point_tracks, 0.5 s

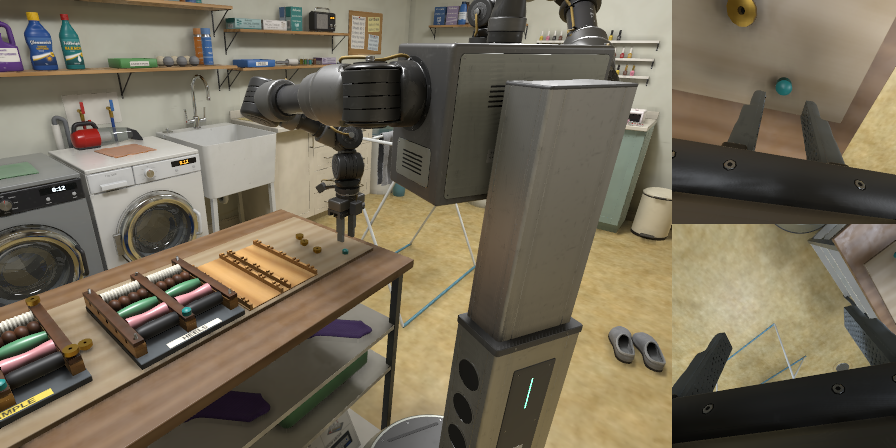R 379 -344 1123, -1 92 40, -93 13 -34, 110. L 30 32 1203, -1 92 40, 66 -29 69, 36. Base. Camera 582, 1 -92 -40
0: (480.2, 49.9, 1.075)
1: (492.5, 96.7, 1.145)
2: (453.6, 98.1, 1.101)
10: (346.0, 195.4, 1.155)
11: (351.1, 231.1, 1.223)
12: (338.8, 237.0, 1.184)
base: (0.000, 0.000, 0.000)

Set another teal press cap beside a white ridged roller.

0: (479.9, 49.8, 1.074)
1: (492.2, 96.7, 1.144)
2: (453.4, 98.2, 1.100)
10: (345.9, 199.0, 1.159)
11: (351.2, 234.2, 1.227)
12: (338.9, 240.3, 1.188)
